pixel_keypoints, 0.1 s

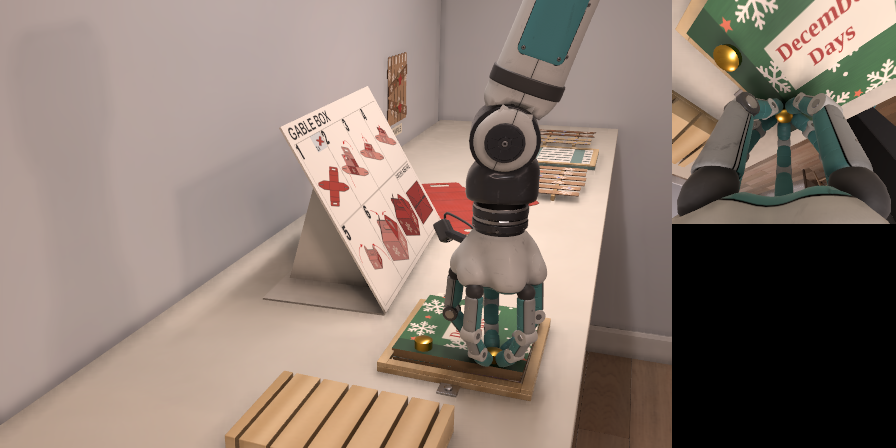R 183 145 805, 3 95 32, 91 11 -41, 17, tips 0 -16 146, 15 -5 146, 10 14 146, -10 14 145, -15 -5 146. Camera 1244, -2 -95 -32

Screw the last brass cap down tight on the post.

R660542500647681500663691500t500508495i487505493m492488492r507490494l513505492
